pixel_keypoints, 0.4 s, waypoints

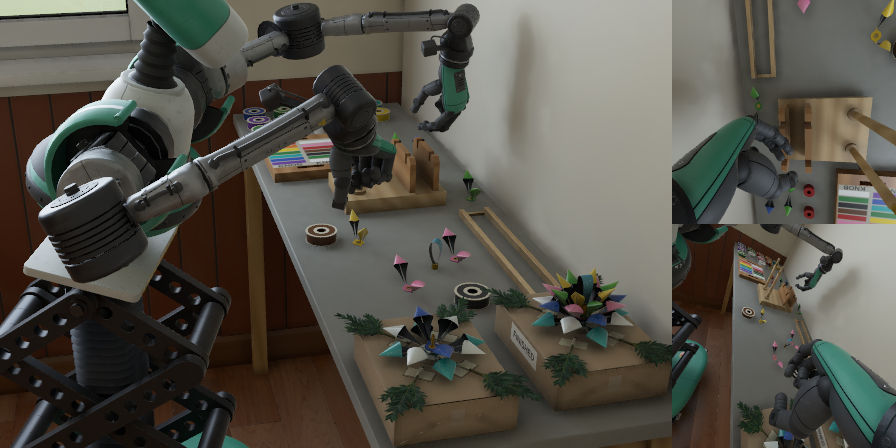R 17 -32 1315, -7 87 49, 32 -45 83, 13, tips 17 27 106, 17 66 108, 6 44 74, -10 40 66, -22 39 59. L 173 -219 1928, -57 36 73, -50 -87 4, 21, tips 15 -29 125, 24 -65 126, 6 -65 125, -9 -40 66, -21 -39 59. Base. Camera 774, 0 -91 -42

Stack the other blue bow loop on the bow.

R518347499507474498516457500t500500500i500500500m500500500r500500500l500500500 L623297499578325499588351499t500500500i500500500m500500500r500500500l500500500 B502537484
